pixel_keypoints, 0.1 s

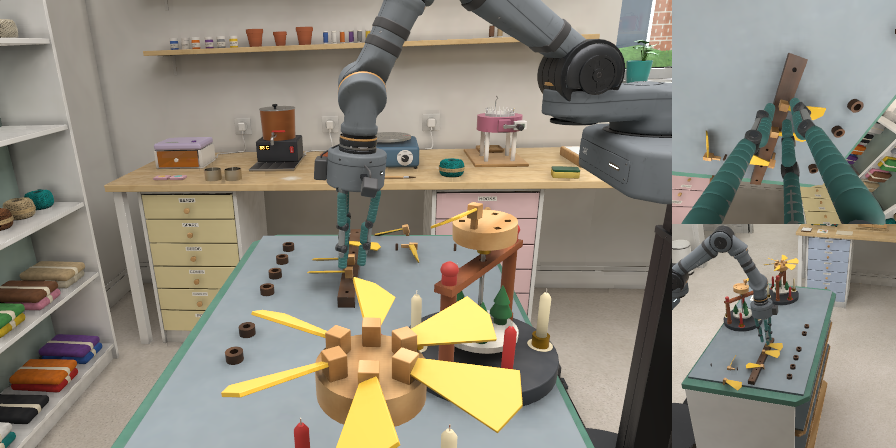R 25 60 924, -6 94 35, -58 25 -78, 29. Base. Camera 1256, -4 -94 -33

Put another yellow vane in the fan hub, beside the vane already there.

R516468508519555506504567507 B500500500
